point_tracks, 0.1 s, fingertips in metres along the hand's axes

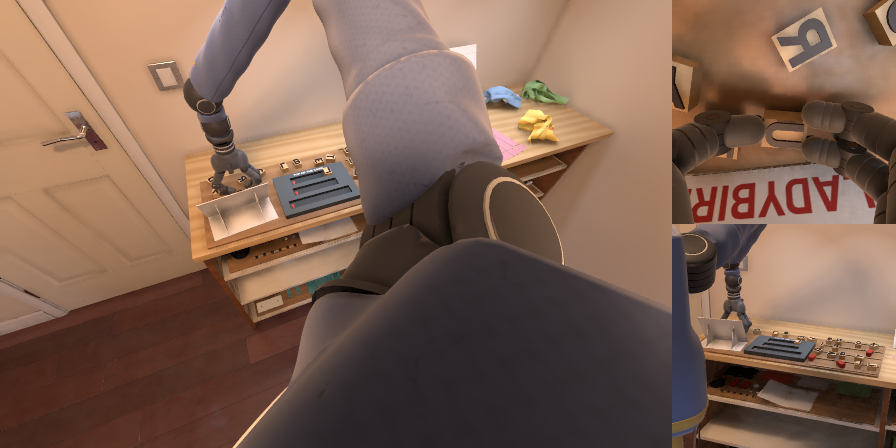R -336 -116 962, -1 62 79, 96 -22 18, 27, tips 0 -26 159, 15 22 159, -15 25 160. Base. Head -59 51. Camera 708, 0 -63 -78
0: (230.1, 163.4, 0.868)
1: (233.4, 191.5, 0.958)
2: (246.9, 188.9, 0.966)
3 thumb: (0.000, -0.026, 0.159)
4 index: (0.015, 0.022, 0.159)
5 middle: (-0.015, 0.025, 0.160)
base: (0.000, 0.000, 0.000)
head: (-1.026, 0.889)

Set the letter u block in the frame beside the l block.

0: (229.3, 161.1, 0.860)
1: (234.8, 189.2, 0.952)
2: (243.9, 187.5, 0.957)
3 thumb: (0.000, -0.023, 0.158)
5 middle: (-0.015, 0.022, 0.159)
head: (-1.024, 0.889)
